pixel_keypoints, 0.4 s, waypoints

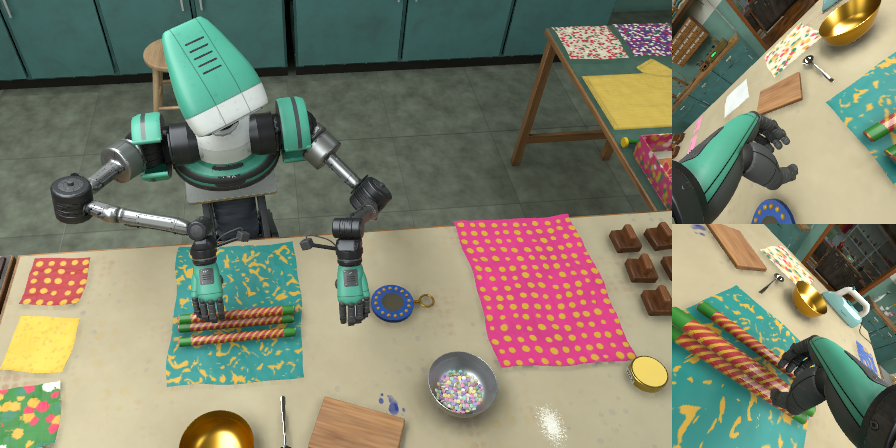R -301 215 1592, -1 66 75, 17 74 -65, 35, tips 15 22 124, 21 72 125, 4 72 126, -12 72 121, -27 73 110. L 22 217 1545, -1 66 75, -10 -75 65, 33, tips 15 -23 124, 21 -70 126, 4 -71 125, -13 -71 122, -27 -74 109. Base. Camera 2270, 1 -66 -75

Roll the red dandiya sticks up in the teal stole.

R365591475372617478373649474t500499500i500500500m500499500r500499500l500500500 L509586500t500500500i500500500m500500500r500500500l500500500 B500500500
